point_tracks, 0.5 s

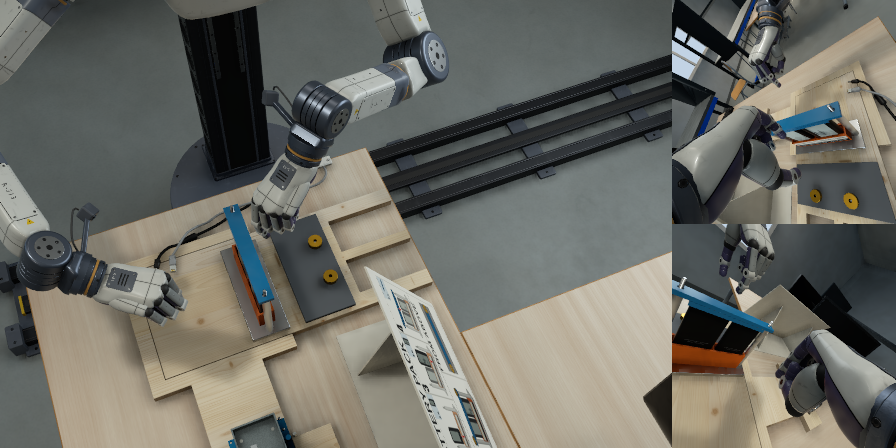R -258 135 1255, 45 52 73, 88 -9 -47, 0, tips 21 45 80, 17 48 124, 6 44 74, -10 40 66, -23 39 60. L -95 -5 1294, 5 58 81, 69 -60 39, 33, tips 15 -13 125, 15 -78 125, 6 -44 74, -10 -40 66, -22 -39 59. Camera 1340, 2 -49 -87
0: (130.3, 270.8, 1.168)
1: (172.5, 305.5, 1.260)
2: (182.1, 305.1, 1.251)
3: (0.021, 0.045, 0.080)
4: (0.017, 0.048, 0.124)
5: (0.006, 0.044, 0.074)
6: (-0.010, 0.040, 0.066)
7: (-0.023, 0.039, 0.060)
10: (270.2, 174.7, 1.196)
11: (289.7, 210.4, 1.304)
12: (267.2, 229.2, 1.283)
13: (0.015, -0.013, 0.125)
14: (0.015, -0.078, 0.125)
15: (0.006, -0.044, 0.074)
16: (-0.010, -0.040, 0.066)
17: (-0.022, -0.039, 0.059)

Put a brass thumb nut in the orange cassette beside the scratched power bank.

4: (0.018, 0.048, 0.125)
5: (0.006, 0.044, 0.075)
6: (-0.010, 0.040, 0.067)
10: (302.1, 187.6, 1.281)
11: (308.9, 216.2, 1.393)
12: (300.8, 232.7, 1.375)
13: (0.016, -0.027, 0.124)
14: (0.016, -0.065, 0.124)
15: (0.006, -0.043, 0.073)
16: (-0.010, -0.040, 0.064)
17: (-0.021, -0.039, 0.058)
